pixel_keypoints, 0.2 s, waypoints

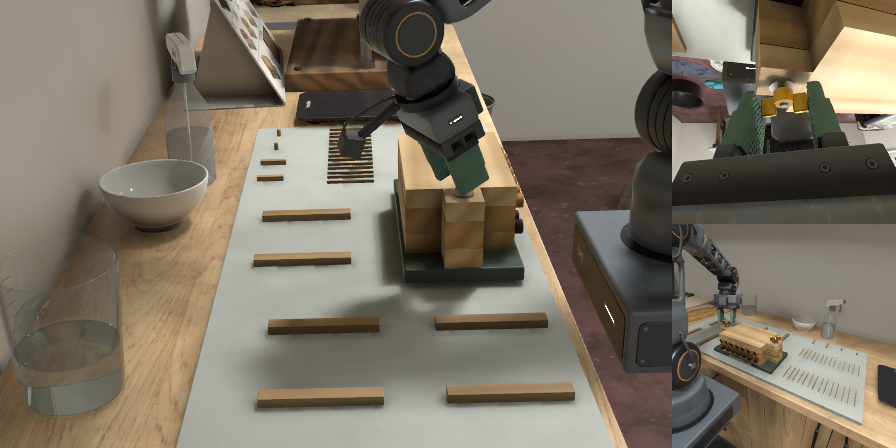R 140 -61 1160, 38 77 51, -40 -36 84, 41. Base. Camera 557, -3 -92 -40

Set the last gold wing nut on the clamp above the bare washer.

R586291502637439496606408506 B500500500
